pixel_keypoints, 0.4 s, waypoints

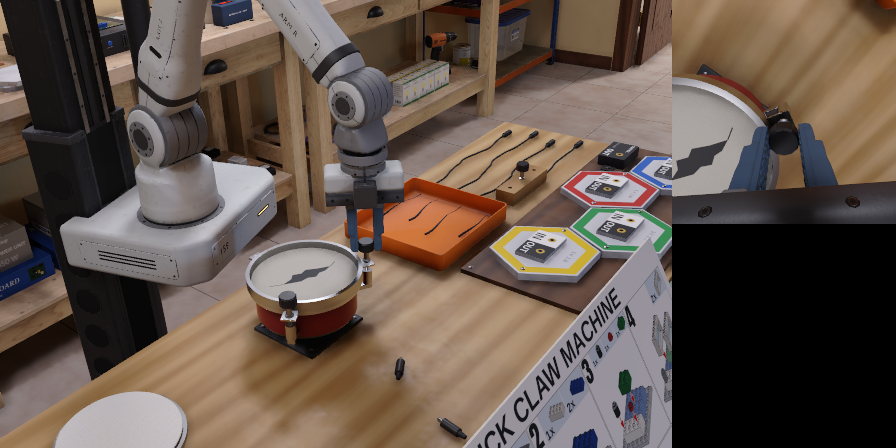R 45 26 1089, 5 88 48, 100 -6 0, 24. Base. Camera 673, -5 -88 -48

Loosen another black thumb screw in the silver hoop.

R526414500513534486543514513 B500500500
